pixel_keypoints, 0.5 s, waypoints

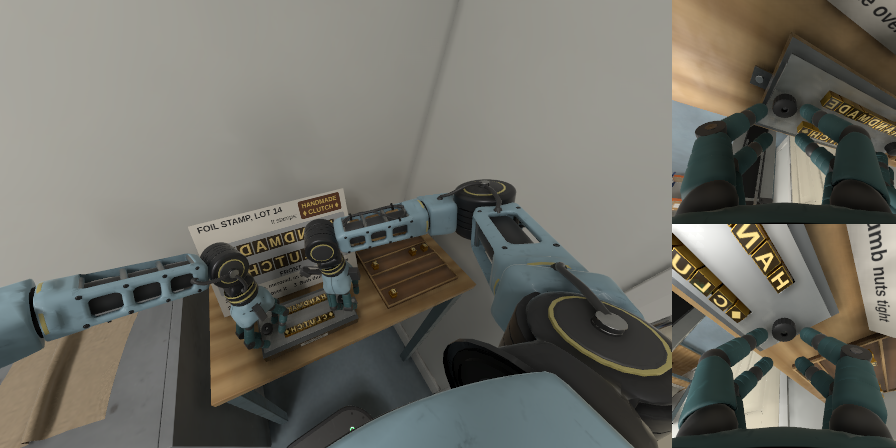R 32 192 586, 28 72 64, 20 -69 69, 33, tips 18 -24 131, 19 25 131, -19 20 130, -19 -21 130. L -156 252 527, 21 81 54, 67 -53 53, 33, tips 19 24 131, 19 -25 131, -19 -21 130, -19 21 130. Base. Head -28 45. Camera 1459, 0 -71 -71

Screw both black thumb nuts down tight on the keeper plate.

R503579470517605538498591505t500500500i500500500m500504501r500497501 L408627463430630531441661521t500500500i500500500m500497501r500504501 B500500500
